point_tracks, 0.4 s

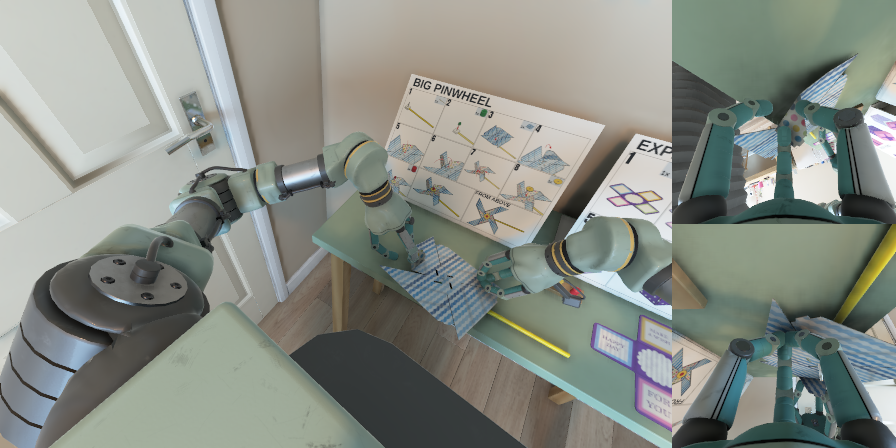R 322 118 637, -37 37 85, -88 16 -46, 0, tips 0 -5 146, 6 4 145, -6 4 147. L 149 60 649, 45 74 51, 55 -67 50, 32, tips 0 24 147, 20 -12 146, -21 -12 147. Base. Camera 579, 0 -66 -75
0: (539.6, 263.9, 0.536)
1: (488.9, 277.1, 0.642)
2: (482.8, 279.4, 0.633)
3: (0.000, -0.005, 0.146)
4: (0.006, 0.004, 0.145)
5: (-0.006, 0.004, 0.147)
10: (383.4, 208.5, 0.588)
11: (408.6, 242.2, 0.661)
12: (398.2, 259.3, 0.636)
13: (0.000, 0.024, 0.147)
14: (0.020, -0.012, 0.146)
15: (-0.021, -0.012, 0.147)
base: (0.000, 0.000, 0.000)

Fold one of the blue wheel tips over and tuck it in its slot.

0: (538.4, 264.8, 0.537)
1: (488.9, 277.8, 0.645)
2: (480.8, 280.8, 0.633)
3: (0.000, 0.008, 0.139)
4: (-0.009, -0.005, 0.135)
5: (0.013, -0.008, 0.134)
10: (370.6, 224.3, 0.616)
11: (415.1, 243.9, 0.664)
12: (407.7, 264.6, 0.642)
14: (0.021, -0.012, 0.146)
15: (-0.022, -0.012, 0.147)
base: (0.000, 0.000, 0.001)
